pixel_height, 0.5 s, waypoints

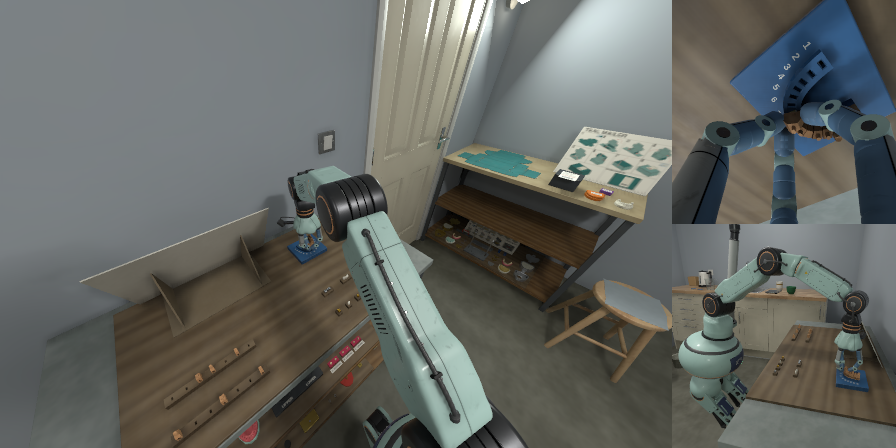R -99 590 620, 3 100 -3, 48 1 88, 11, tips 0 -7 146, 21 12 146, -8 5 146. Base. Camera 650, 0 61 79, 100 0 0

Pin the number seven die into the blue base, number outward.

R309246056500500500497t500501499i499499499m501499499 B500500500
